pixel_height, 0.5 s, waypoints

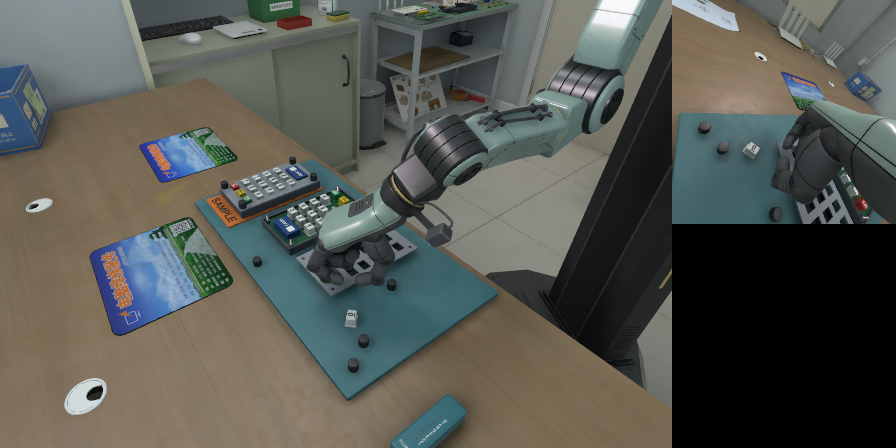R 10 479 453, 0 100 0, -99 0 13, 6, tips 22 38 128, 24 74 131, 8 52 89, -13 48 79. Base. Camera 522, -2 62 78, 100 2 0

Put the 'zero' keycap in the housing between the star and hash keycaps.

R351312024500514500499t500500499i500500500m500499499r500500500 B500500500
